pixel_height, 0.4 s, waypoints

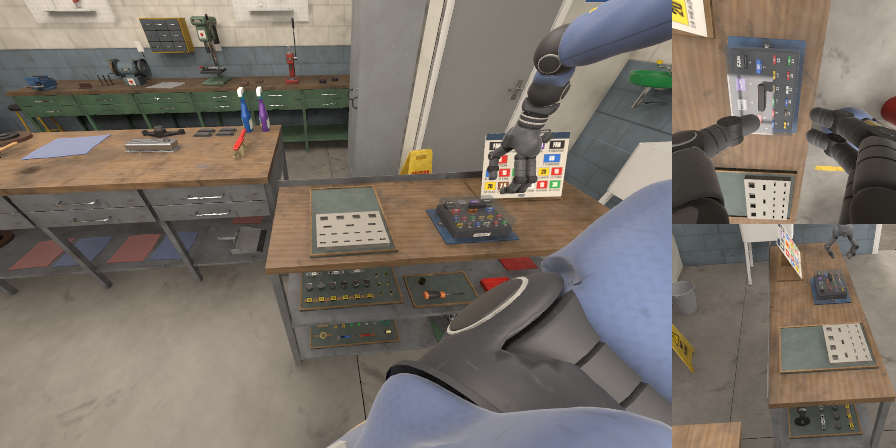R 516 396 660, 0 100 0, 8 0 -100, 59, tips 0 -41 167, 15 40 169, -15 40 169. Base. Head -37 40. Camera 612, 0 65 76, 100 0 0

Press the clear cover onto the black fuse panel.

done
